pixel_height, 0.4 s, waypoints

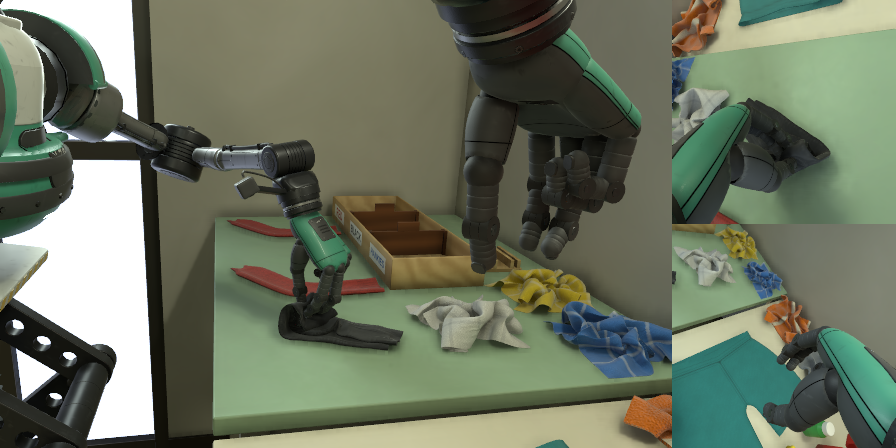R 122 99 339, -1 100 0, 78 0 63, 49, tips 15 15 125, 23 79 126, 6 79 126, -10 40 66, -22 39 59. L -30 332 758, -19 97 12, -79 -23 56, 2, tips 17 -41 123, 23 -58 126, 7 -57 124, -10 -43 56, -22 -41 51. Base. Camera 377, 1 26 97, 100 -4 0

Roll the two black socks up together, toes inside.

R514241278t500500500m500500500r500500500l500499499 L313299053514492520498t502476489i497514495m498511495r500500500l501501501 B500500500
